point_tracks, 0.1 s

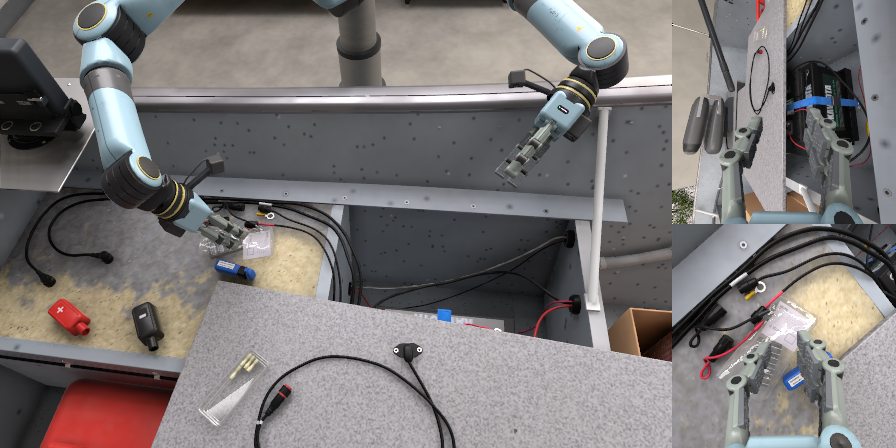R -194 17 902, 49 36 79, 61 51 -61, 30. L 290 -83 796, -61 78 11, 24 5 97, 48. Camera 792, -11 -55 -83
0: (185.0, 207.6, 0.807)
1: (226.0, 225.1, 0.917)
2: (238.7, 239.0, 0.886)
10: (557.1, 115.1, 0.782)
11: (506.8, 176.1, 0.829)
12: (511.4, 169.9, 0.763)

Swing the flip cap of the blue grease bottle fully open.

0: (181.9, 212.2, 0.802)
1: (228.1, 230.8, 0.907)
2: (233.0, 250.6, 0.875)
10: (557.3, 115.2, 0.782)
11: (506.9, 176.1, 0.829)
12: (511.5, 169.9, 0.763)
